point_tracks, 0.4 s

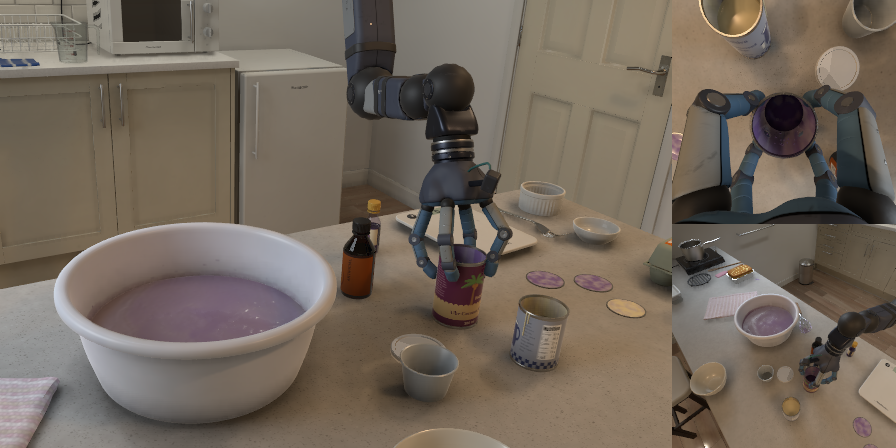R 175 62 966, 7 100 1, -90 6 43, 63, tips 0 -39 146, 39 1 146, -1 39 146, -39 0 146. Base. Camera 1405, 6 -92 -38
0: (453.9, 181.8, 0.964)
1: (489.0, 266.1, 0.948)
2: (431.5, 267.8, 0.983)
3: (0.000, -0.039, 0.146)
4: (0.039, 0.001, 0.146)
5: (-0.001, 0.039, 0.146)
6: (-0.039, 0.000, 0.146)
base: (0.000, 0.000, 0.000)

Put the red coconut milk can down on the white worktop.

0: (453.9, 181.6, 0.964)
1: (489.7, 265.9, 0.947)
2: (430.8, 267.7, 0.984)
3: (0.000, -0.041, 0.146)
4: (0.040, 0.001, 0.146)
5: (-0.001, 0.040, 0.146)
6: (-0.040, 0.000, 0.146)
